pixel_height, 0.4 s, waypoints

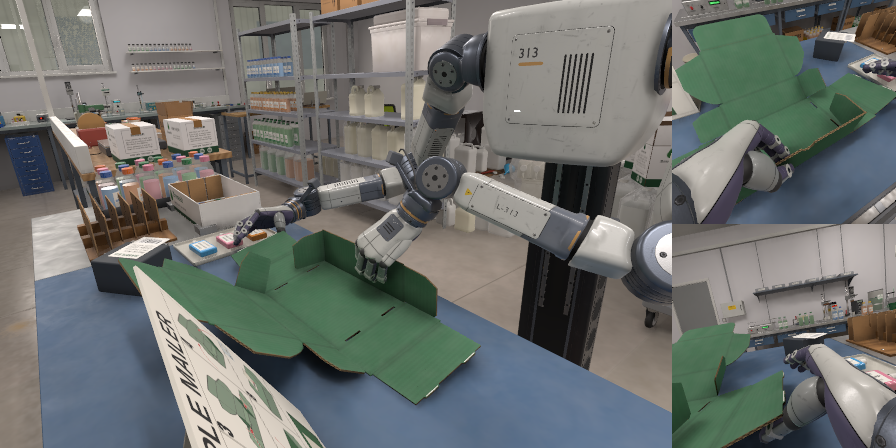R -199 383 928, -8 50 -86, -88 -43 -17, 96, tips 14 -9 124, 21 102 125, 4 102 125, -13 103 122, -28 102 103. L 52 354 721, -7 86 51, 87 -20 46, 0, tips 16 -41 123, 21 -54 125, 4 -54 124, -13 -52 121, -27 -52 108. Base. Camera 428, -2 35 94, 100 5 0

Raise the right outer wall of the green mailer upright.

R261239055500500498500t501501500i501500500m500500500l500501500 L374279039493500510500t502473486i499515493m500506497r500502499l500501501 B500499500
